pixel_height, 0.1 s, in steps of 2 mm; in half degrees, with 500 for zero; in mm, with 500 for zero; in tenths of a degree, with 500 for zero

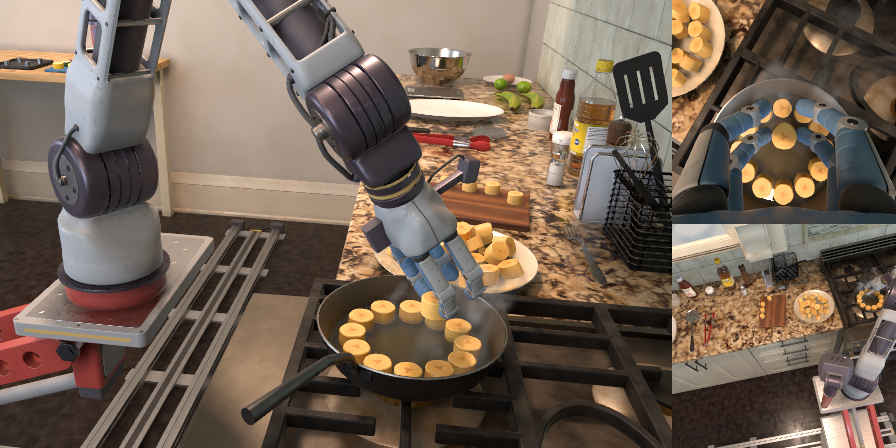R 140 351 630, 46 87 19, 39 0 -92, 26, tips 18 -21 147, 18 21 146, -18 21 147, -18 -21 147. Base. Camera 1398, 1 40 92, 100 -3 0

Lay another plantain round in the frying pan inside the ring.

R445303513500500500501t500500500i500500500m500494499r500507498 B500500500
